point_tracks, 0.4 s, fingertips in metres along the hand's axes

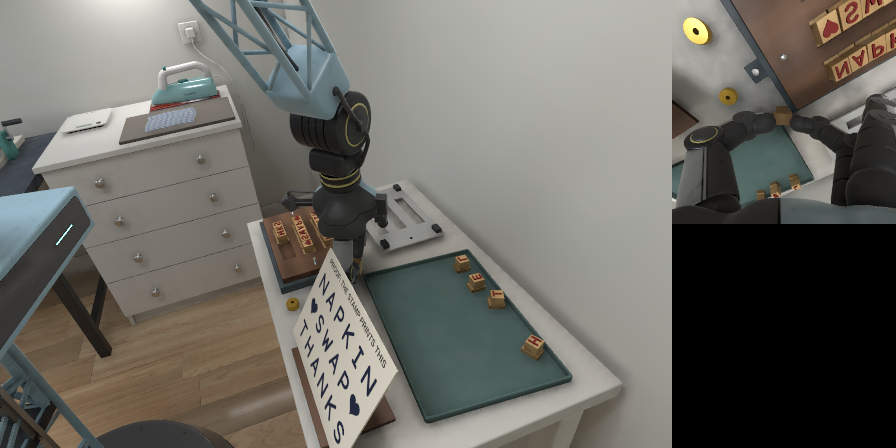R 35 68 724, 15 74 66, 24 -67 70, 16, tips 0 -22 158, 30 111 168, 0 17 160, -30 109 169. Base. Camera 502, -12 -82 -57
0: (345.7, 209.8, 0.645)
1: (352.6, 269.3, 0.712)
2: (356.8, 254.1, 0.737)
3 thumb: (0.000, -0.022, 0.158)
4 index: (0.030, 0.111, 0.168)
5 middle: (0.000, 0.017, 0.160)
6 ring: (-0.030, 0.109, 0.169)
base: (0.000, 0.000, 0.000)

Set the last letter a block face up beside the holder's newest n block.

0: (344.4, 201.5, 0.637)
1: (352.4, 259.4, 0.708)
2: (355.0, 250.4, 0.723)
3 thumb: (0.000, -0.015, 0.154)
4 index: (0.030, 0.107, 0.171)
5 middle: (0.000, 0.006, 0.155)
6 ring: (-0.030, 0.100, 0.174)
